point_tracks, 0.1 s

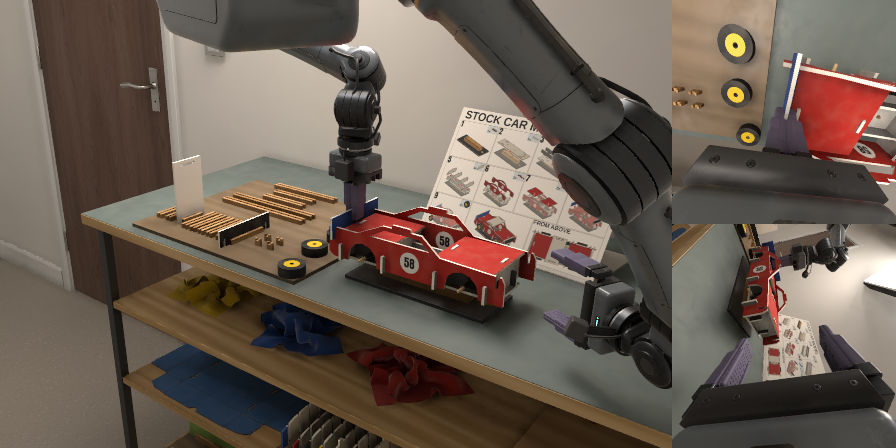R 339 95 1074, -40 -34 85, 0 -93 -37, 94. L 37 -24 1407, 0 93 37, 79 22 -57, 4. Base. Camera 610, 0 -93 -37
0: (617.0, 321.7, 0.972)
1: (553.8, 318.6, 1.095)
2: (562.9, 251.3, 1.053)
10: (354.4, 152.7, 1.364)
11: (358.6, 212.4, 1.401)
12: (348.9, 209.8, 1.414)
base: (0.000, 0.000, 0.000)

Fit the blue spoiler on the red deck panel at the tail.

0: (617.0, 321.6, 0.972)
1: (553.8, 318.6, 1.095)
2: (562.9, 251.2, 1.053)
10: (354.3, 152.9, 1.364)
11: (361.3, 213.2, 1.397)
12: (346.3, 209.3, 1.418)
